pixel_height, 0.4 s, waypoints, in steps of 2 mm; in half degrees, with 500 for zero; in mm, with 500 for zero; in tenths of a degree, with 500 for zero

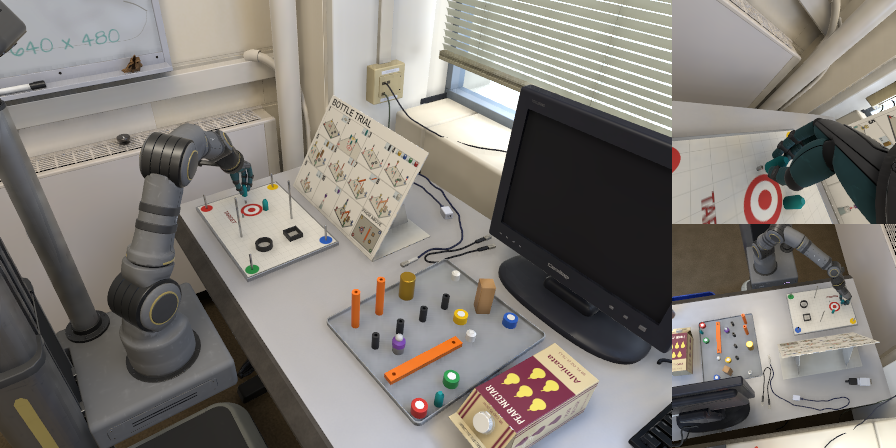R -269 739 1167, 0 100 -1, 38 1 93, 9, tips 12 29 104, 20 50 105, 5 50 105. Base. Camera 1541, -1 60 80, 100 1 0

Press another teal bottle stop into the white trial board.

R243190396501499500491t500509497i499496499m500492496 B500500500
